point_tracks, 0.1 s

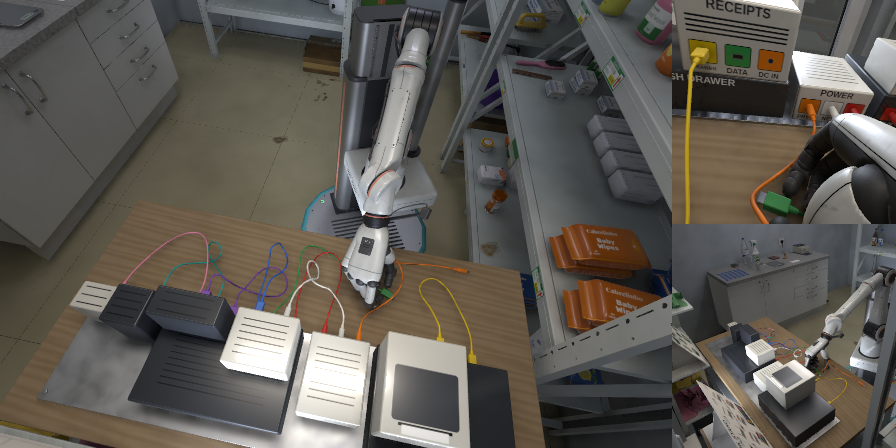R 126 181 869, 29 70 65, -53 69 -50, 12, tips 24 43 155, 25 91 157, 9 61 105, -14 57 94, -31 55 85. Base. Camera 810, 5 -57 -82
0: (373.2, 263.5, 0.791)
1: (385.7, 287.1, 0.877)
2: (380.2, 296.8, 0.861)
3: (0.024, 0.043, 0.155)
4: (0.025, 0.091, 0.157)
5: (0.009, 0.061, 0.105)
6: (-0.014, 0.057, 0.094)
7: (-0.031, 0.055, 0.085)
base: (0.000, 0.000, 0.000)

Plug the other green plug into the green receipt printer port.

0: (374.1, 263.9, 0.790)
1: (386.7, 287.4, 0.876)
2: (381.1, 297.2, 0.860)
4: (0.024, 0.091, 0.156)
5: (0.009, 0.062, 0.105)
7: (-0.030, 0.056, 0.085)
